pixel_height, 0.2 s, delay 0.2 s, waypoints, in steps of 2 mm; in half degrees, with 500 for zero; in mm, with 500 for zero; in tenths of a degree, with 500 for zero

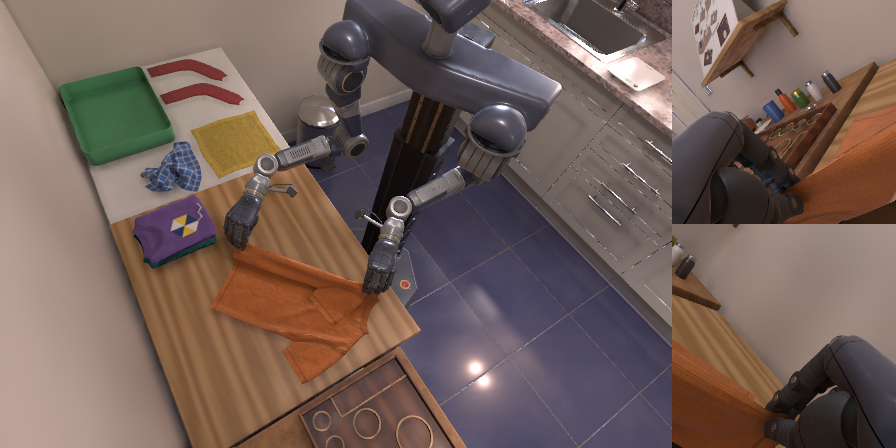R -166 1044 591, -18 82 -54, -25 -57 -78, 0, tips 15 38 125, 21 51 126, 6 50 126, -12 47 122, -27 49 109. L 192 1042 472, -18 82 -54, 26 57 78, 0, tips 15 -38 125, 21 -53 126, 6 -53 127, -12 -47 122, -27 -49 109. Base. Camera 1945, 8 84 54, 100 -10 0

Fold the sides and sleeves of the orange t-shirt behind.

R242242446499500500500t504536482i497478490m499489494r500501500l500500500 L368285447499500501499t505463481i498522489m500512494r500499500l500500500 B500500500
